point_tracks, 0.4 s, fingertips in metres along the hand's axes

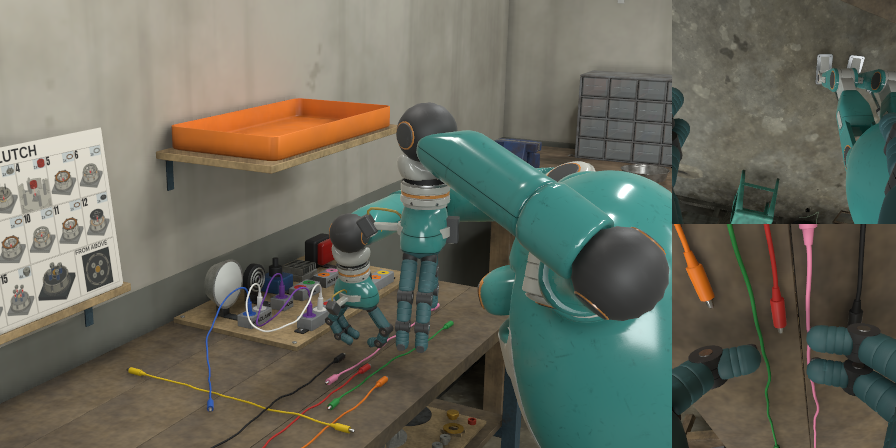R 50 228 1805, 11 90 42, -82 -15 55, 27, tips 0 -23 130, 12 21 131, -12 22 131. L 108 117 1193, 0 96 26, 25 -25 93, 126, tips 0 75 145, 12 -74 147, -12 -74 147. Base. Camera 752, 0 -96 -26
0: (354.9, 287.6, 1.755)
1: (371.7, 345.6, 1.792)
2: (350.9, 340.1, 1.818)
3 thumb: (0.000, -0.023, 0.130)
4 index: (0.012, 0.021, 0.131)
5 middle: (-0.012, 0.022, 0.131)
10: (423.5, 224.2, 1.162)
11: (430.1, 297.2, 1.262)
12: (410.9, 337.6, 1.125)
13 thumb: (0.000, 0.075, 0.145)
14 index: (0.012, -0.074, 0.147)
15 middle: (-0.012, -0.074, 0.147)
base: (0.000, 0.000, 0.000)

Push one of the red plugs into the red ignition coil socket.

0: (349.1, 302.5, 1.764)
1: (370.5, 360.2, 1.793)
2: (349.6, 357.0, 1.819)
4 index: (0.012, 0.022, 0.131)
5 middle: (-0.012, 0.021, 0.131)
10: (423.4, 224.0, 1.162)
11: (430.1, 297.0, 1.262)
12: (410.8, 337.4, 1.125)
